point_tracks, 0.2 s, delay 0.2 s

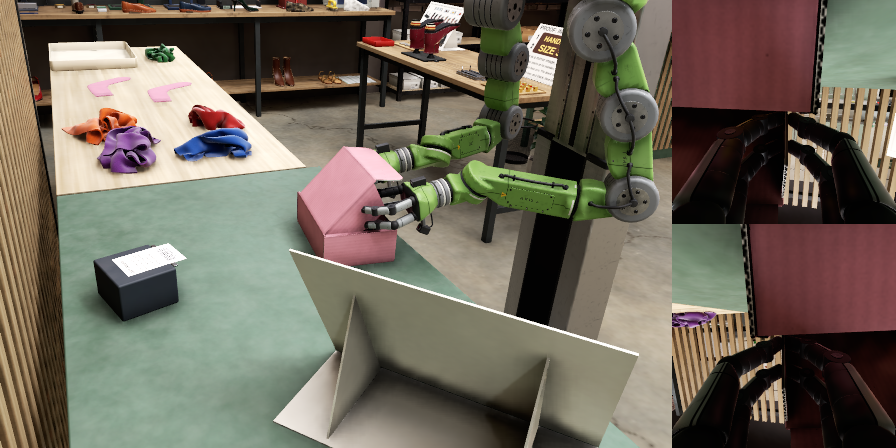R 6 -113 1441, -95 26 -15, 25 41 -88, 0, tips 18 -6 146, 18 7 146, -18 7 146, -18 -6 146. L 67 -20 1254, -94 28 -19, 30 45 -84, 1, tips 18 10 146, 18 -7 146, -18 -8 146, -18 9 147. Base. Camera 637, 4 -90 -43
0: (384.5, 163.7, 1.458)
1: (336.5, 174.8, 1.450)
2: (338.6, 177.6, 1.432)
3: (0.018, -0.006, 0.146)
4: (0.018, 0.007, 0.146)
5: (-0.018, 0.007, 0.146)
6: (-0.018, -0.006, 0.146)
10: (419.3, 197.9, 1.277)
11: (368.6, 215.7, 1.245)
12: (365.1, 211.3, 1.263)
13: (0.018, 0.010, 0.146)
14: (0.018, -0.007, 0.146)
15: (-0.018, -0.008, 0.146)
16: (-0.018, 0.009, 0.147)
base: (0.000, 0.000, 0.000)

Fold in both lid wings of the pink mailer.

0: (384.5, 163.7, 1.458)
1: (336.4, 174.6, 1.449)
2: (338.5, 177.4, 1.432)
3: (0.018, 0.010, 0.138)
4: (0.018, -0.016, 0.134)
5: (-0.018, -0.015, 0.133)
6: (-0.018, 0.016, 0.133)
10: (419.1, 198.2, 1.277)
11: (370.3, 218.3, 1.236)
12: (363.2, 209.5, 1.272)
13: (0.018, 0.022, 0.146)
14: (0.018, -0.018, 0.146)
15: (-0.018, -0.019, 0.146)
16: (-0.018, 0.020, 0.146)
